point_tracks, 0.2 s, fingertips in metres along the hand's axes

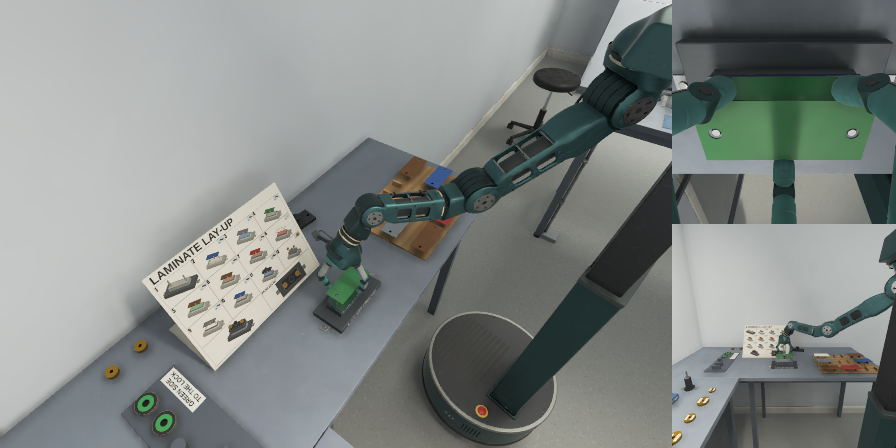R 23 151 1037, 3 71 71, 92 -29 26, 77, tips 0 -46 152, 40 23 152, -42 24 153. Base. Camera 934, -1 -69 -72
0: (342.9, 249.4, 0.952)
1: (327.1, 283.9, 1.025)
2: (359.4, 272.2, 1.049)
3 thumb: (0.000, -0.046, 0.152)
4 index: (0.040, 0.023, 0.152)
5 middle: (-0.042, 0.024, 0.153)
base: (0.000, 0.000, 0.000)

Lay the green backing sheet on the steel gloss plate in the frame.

0: (342.8, 252.9, 0.962)
1: (329.7, 285.9, 1.036)
2: (356.8, 276.1, 1.057)
3 thumb: (0.000, -0.045, 0.152)
4 index: (0.038, 0.022, 0.153)
5 middle: (-0.038, 0.022, 0.153)
